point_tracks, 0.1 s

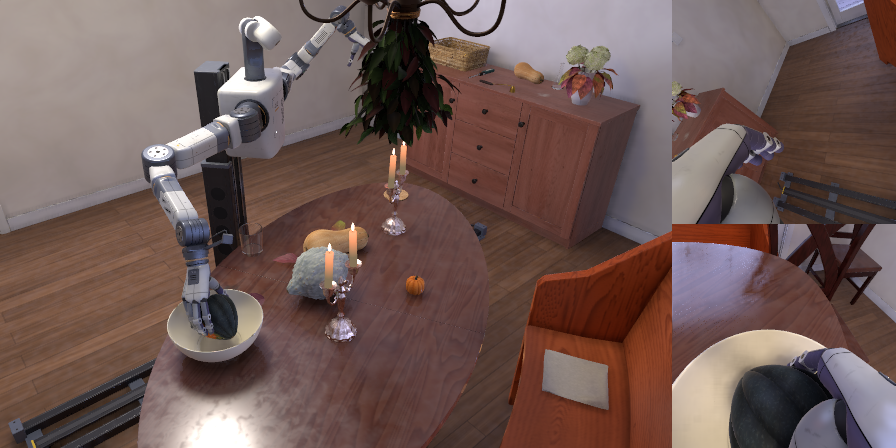R -313 234 1454, 34 77 54, -18 62 -77, 96, tips 15 -12 123, 21 110 122, 4 112 123, -13 108 122, -28 102 104. L 117 -694 2398, 0 85 53, -99 -8 13, 96, tips 15 12 123, 21 -106 124, 4 -106 125, -13 -107 122, -28 -104 102. Base. Camera 1045, 0 -85 -53
0: (195.0, 278.9, 1.390)
1: (224.0, 295.7, 1.499)
2: (208.7, 328.2, 1.410)
3: (0.015, -0.012, 0.123)
4: (0.021, 0.110, 0.122)
5: (0.004, 0.112, 0.123)
6: (-0.013, 0.108, 0.122)
7: (-0.028, 0.102, 0.104)
10: (362.5, 35.1, 2.334)
11: (348.6, 62.9, 2.405)
12: (375.1, 64.1, 2.390)
13: (0.015, 0.012, 0.123)
14: (0.021, -0.106, 0.124)
15: (0.004, -0.106, 0.125)
16: (-0.013, -0.107, 0.122)
17: (-0.028, -0.104, 0.102)
base: (0.000, 0.000, 0.000)

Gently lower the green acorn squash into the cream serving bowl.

0: (195.7, 284.5, 1.401)
1: (224.3, 301.2, 1.509)
2: (209.4, 333.0, 1.422)
3: (0.013, 0.020, 0.125)
4: (0.019, 0.083, 0.127)
5: (0.006, 0.094, 0.125)
6: (-0.010, 0.095, 0.124)
7: (-0.028, 0.103, 0.103)
10: (362.5, 35.3, 2.336)
11: (348.5, 63.1, 2.407)
12: (375.0, 64.3, 2.392)
